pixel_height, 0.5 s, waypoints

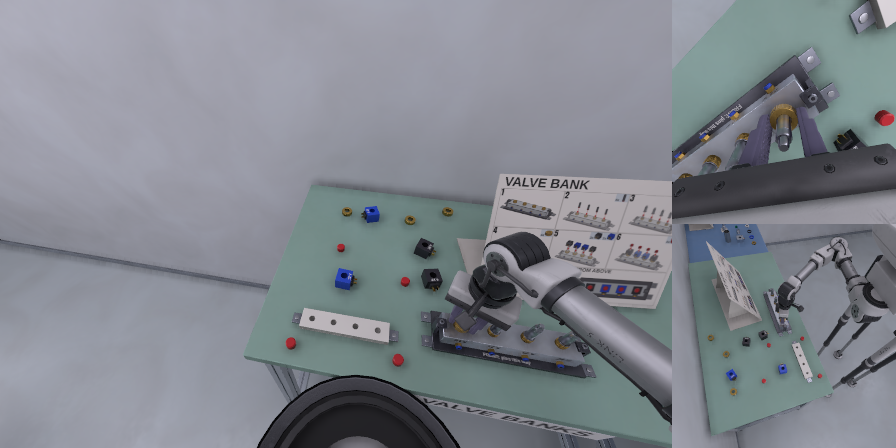R 266 550 244, 0 100 0, -83 0 56, 31. Base. Camera 613, 0 72 69, 100 0 0

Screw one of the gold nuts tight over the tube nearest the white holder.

R463321063500590499489 B500500500
